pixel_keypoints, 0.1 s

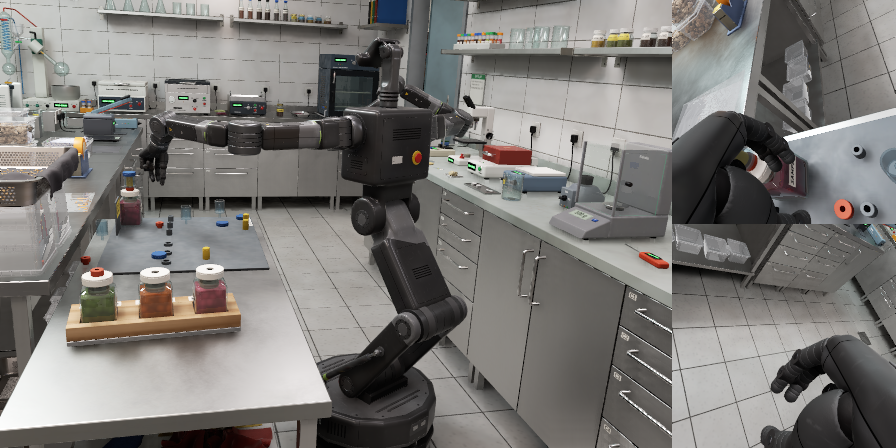R 144 -404 2575, -5 96 26, -84 -18 51, 30, tips 15 25 125, 24 69 126, 6 69 125, -10 40 66, -21 39 60. L -590 -149 1994, -5 96 26, 59 24 -77, 44, tips 15 -17 125, 24 -76 126, 7 -77 125, -10 -40 66, -22 -39 59. Base. Camera 585, 5 -96 -26

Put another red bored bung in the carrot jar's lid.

R534316500538359499526358501t500500500i500500500m500500500r500501499l500500500 L322404507328461505320453509t500500500m500500500r500500500l500500500 B500500500
